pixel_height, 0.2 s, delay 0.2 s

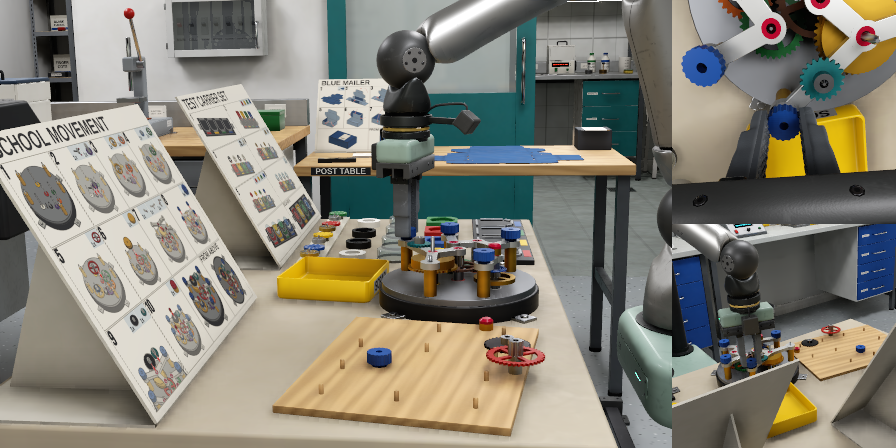R 91 245 1234, 0 100 0, -38 0 -92, 22. Base. Camera 337, 0 19 98, 100 2 0

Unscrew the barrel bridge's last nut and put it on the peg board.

R405225091500565500512
